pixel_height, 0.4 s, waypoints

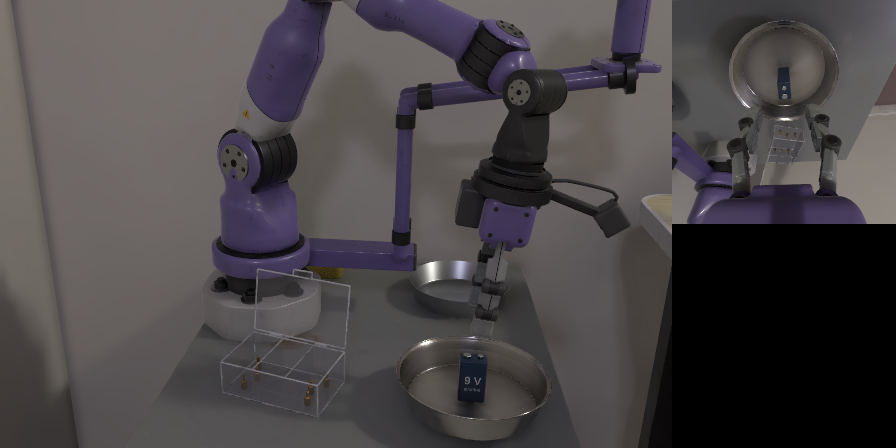R 139 302 588, -14 99 2, -14 0 -99, 46. Camera 414, 0 35 94, 100 0 0

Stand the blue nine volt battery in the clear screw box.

R475355062500501500500
